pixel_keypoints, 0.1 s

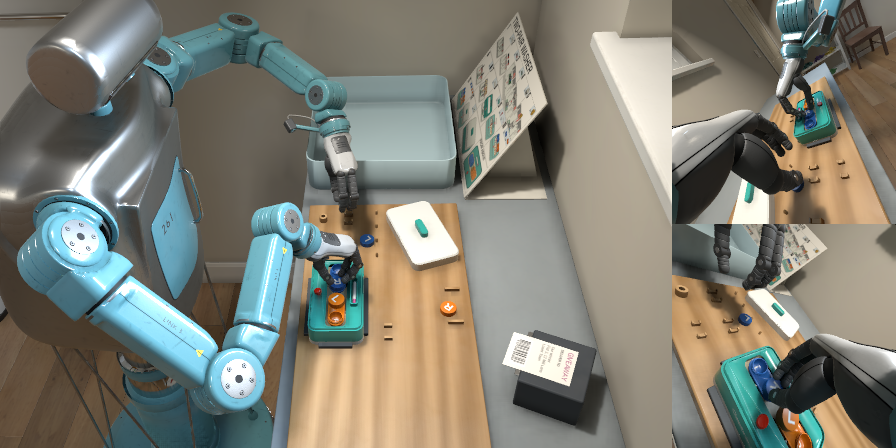R 3 103 1329, 6 73 68, 93 -29 23, 11, tips 15 32 124, 24 58 124, 6 58 124. L 12 -49 1431, 4 88 48, -37 -43 82, 33, tips 15 -23 125, 24 -71 125, 6 -71 125. Base. Camera 1067, -5 -73 -68

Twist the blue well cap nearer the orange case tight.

R497514501491583502510577500t501501500i500503501m500503501 L504385500500456502510473499t500500500i500500500m500500500 B500500500
